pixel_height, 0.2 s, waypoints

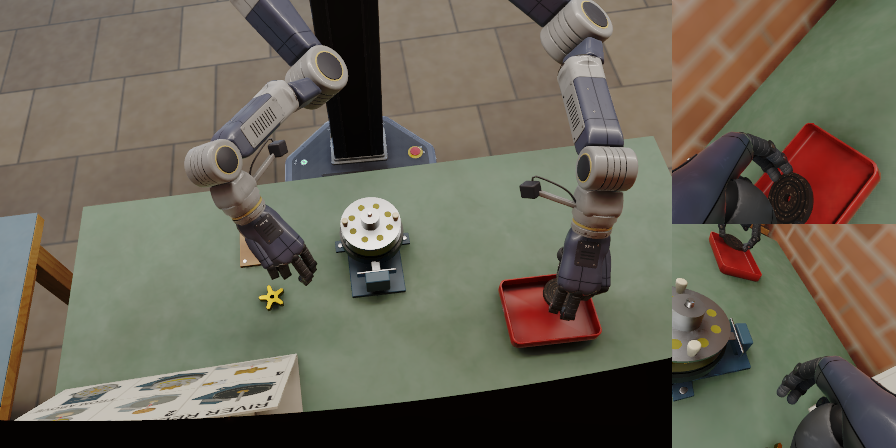R -164 927 455, 0 100 -1, 71 -1 -71, 54, tips 15 12 124, 23 81 125, 6 81 125, -10 40 66, -21 39 59. L 293 966 396, 0 100 0, 22 0 98, 48, tips 14 -16 124, 24 -78 126, 6 -79 125, -10 -43 56, -22 -42 51. Base. Camera 1023, -8 87 49, 100 9 0

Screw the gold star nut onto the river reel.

R273278070500486500499t500500500i500500500m500500500r500500500l500500500 L559290058500500500485t501481496i499509499m500510498r500500500l500500500
